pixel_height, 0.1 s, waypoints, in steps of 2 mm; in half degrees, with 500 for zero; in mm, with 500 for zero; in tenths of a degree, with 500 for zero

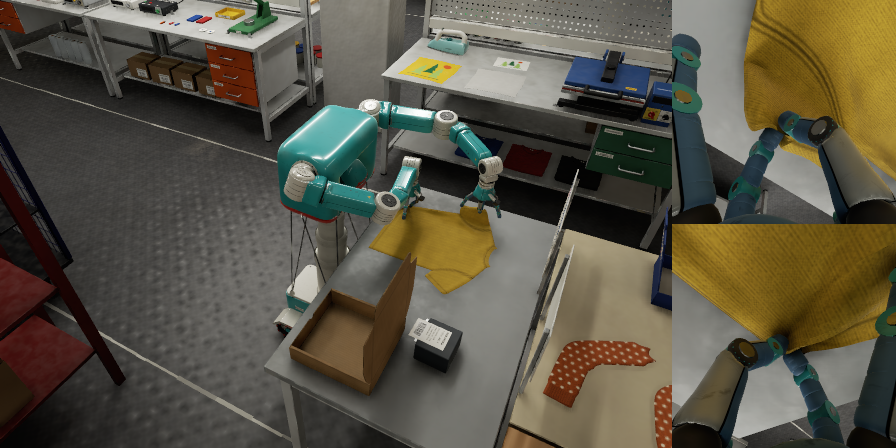R 279 1316 1610, 3 100 7, -94 1 35, 0, tips 0 -4 123, 90 0 114, 0 9 123, -90 0 114. L 548 1261 1499, -1 100 0, -48 0 -88, 0, tips 0 3 124, 77 0 122, 0 -10 124, -75 0 122. Base. Camera 2131, -2 66 75, 100 3 0

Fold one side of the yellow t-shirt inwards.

R408203411500500500500t500532469i494500504m500459456r506500504 L479209435t500467468i500500500m500543453r499500500 B500500500
